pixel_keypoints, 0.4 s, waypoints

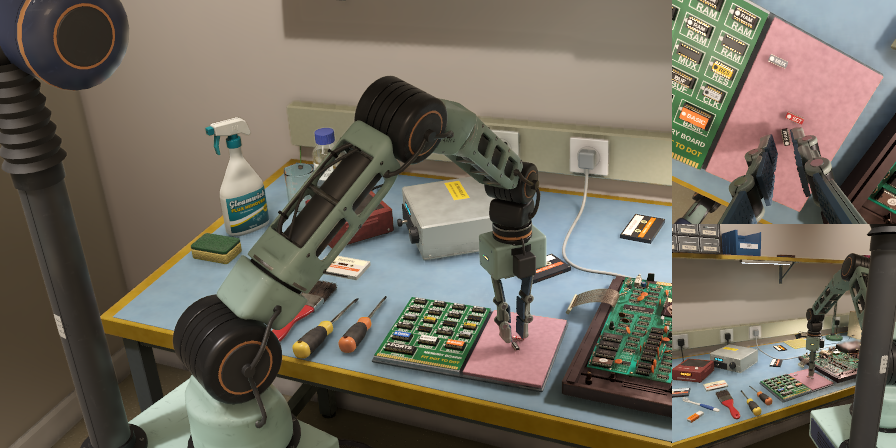R 305 177 1616, 10 88 47, 95 -23 23, 19. Base. Camera 1815, -10 -88 -46

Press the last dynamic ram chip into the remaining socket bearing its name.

R676568499667660500689654498 B500500500
